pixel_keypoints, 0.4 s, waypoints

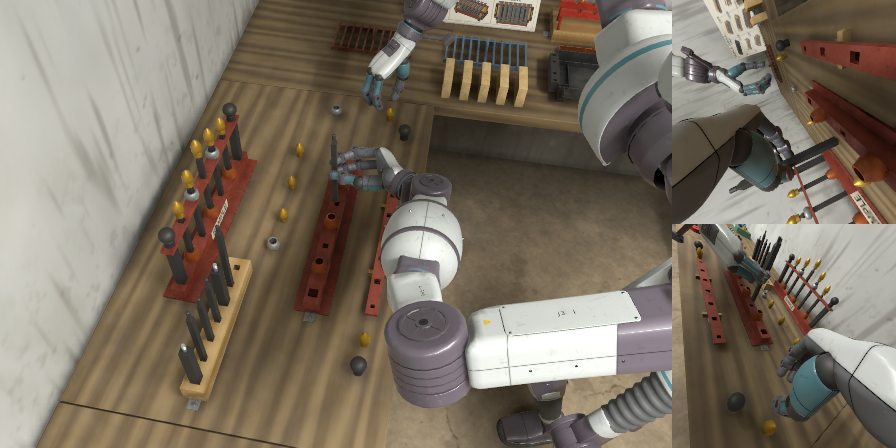R 130 -328 1635, 0 63 78, -86 40 -32, 34, tips 21 31 153, 33 85 155, 9 85 155. L 6 -123 1412, -95 -2 30, -22 73 -65, 7, tips 22 -42 153, 34 -69 155, 9 -69 155. Camera 1172, 0 -63 -77

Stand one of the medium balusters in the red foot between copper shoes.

R551255500558307500539318499t500500500i500500500m500501500 L555421507502425508505416505t502483495i498509496m499507496
